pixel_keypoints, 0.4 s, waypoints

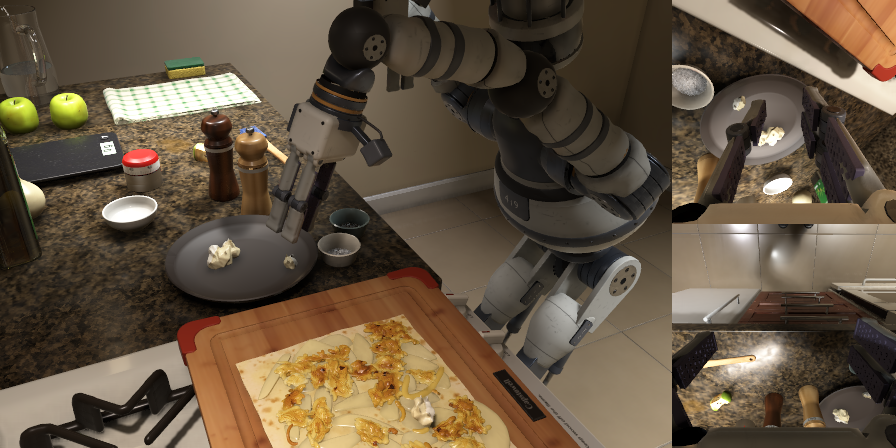R 78 -250 1078, 1 85 52, 40 48 -78, 120. L -48 -6 787, -32 86 39, -56 16 -81, 35. Camera 529, -1 -85 -52

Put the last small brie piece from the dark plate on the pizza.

R546173500 L464397610436518624468507606
